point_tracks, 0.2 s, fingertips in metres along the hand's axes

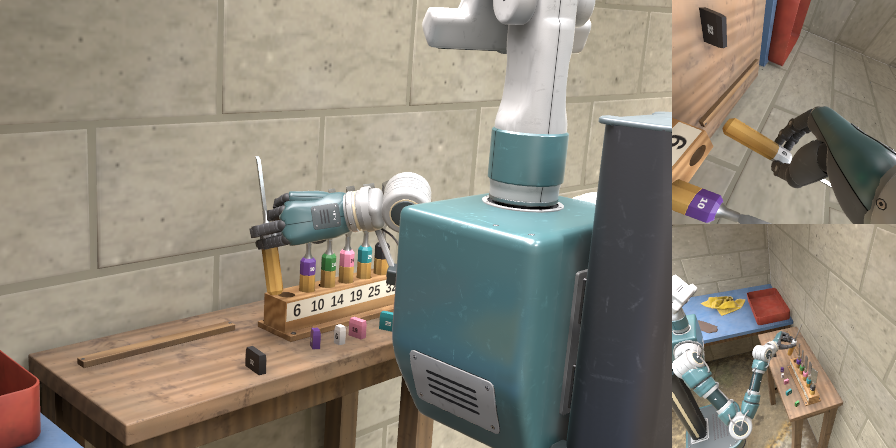R -99 19 1336, -64 13 76, -76 8 -65, 19, tips 14 30 124, 24 63 126, 6 64 125, -10 43 56, -22 41 51. Base. Camera 502, 5 -97 -24
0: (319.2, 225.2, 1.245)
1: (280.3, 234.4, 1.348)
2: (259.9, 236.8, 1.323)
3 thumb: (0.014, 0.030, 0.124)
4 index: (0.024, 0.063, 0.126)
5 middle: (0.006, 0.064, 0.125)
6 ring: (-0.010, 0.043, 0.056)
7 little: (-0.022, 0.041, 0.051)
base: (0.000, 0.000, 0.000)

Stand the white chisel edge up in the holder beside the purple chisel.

0: (333.3, 242.9, 1.262)
1: (290.0, 232.2, 1.361)
2: (277.7, 233.8, 1.346)
3 thumb: (0.018, 0.051, 0.117)
4 index: (0.022, 0.052, 0.122)
5 middle: (0.006, 0.055, 0.122)
6 ring: (-0.010, 0.042, 0.056)
7 little: (-0.021, 0.041, 0.051)
